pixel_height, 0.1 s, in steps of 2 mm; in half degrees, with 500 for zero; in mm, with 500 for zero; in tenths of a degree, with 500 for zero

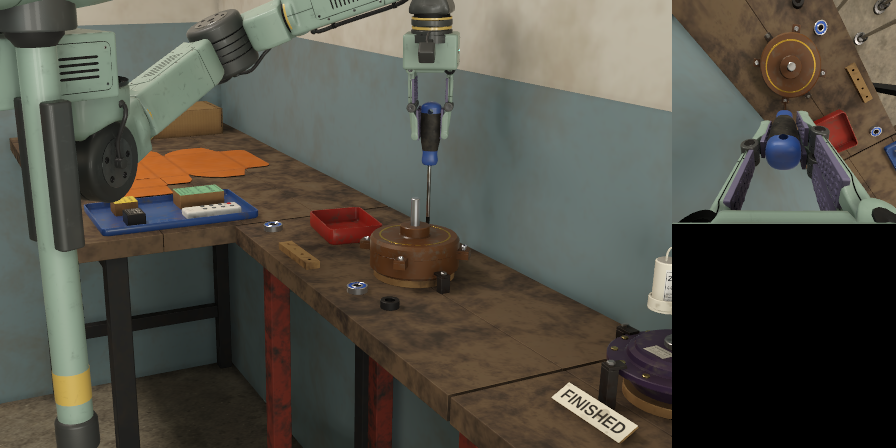R 152 258 1421, 2 100 2, -98 2 20, 31. Base. Camera 1282, 0 28 96, 100 0 0

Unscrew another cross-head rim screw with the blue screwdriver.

R429126512500557501491
